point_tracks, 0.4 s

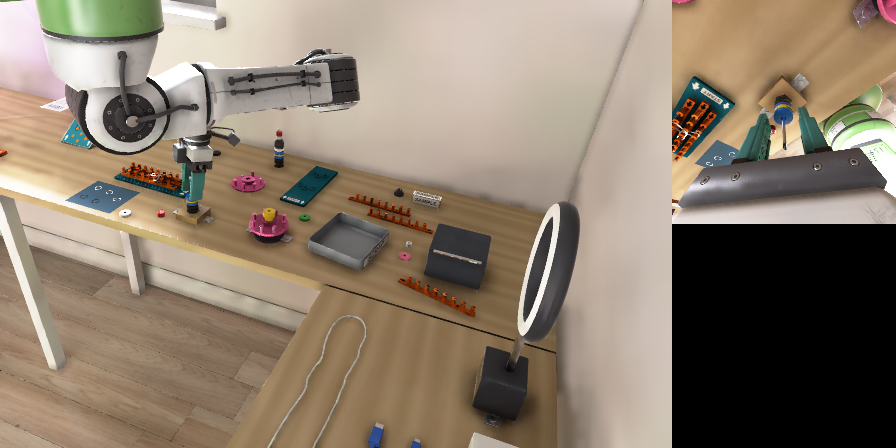R -341 -80 1191, -19 86 46, 57 48 -66, 40. Base. Camera 684, 7 -83 -55
0: (194.3, 141.7, 1.135)
1: (186.3, 183.7, 1.211)
2: (196.0, 194.9, 1.171)
base: (0.000, 0.000, 0.000)

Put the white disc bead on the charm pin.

0: (189.9, 110.1, 1.095)
1: (181.9, 155.6, 1.170)
2: (191.7, 166.2, 1.130)
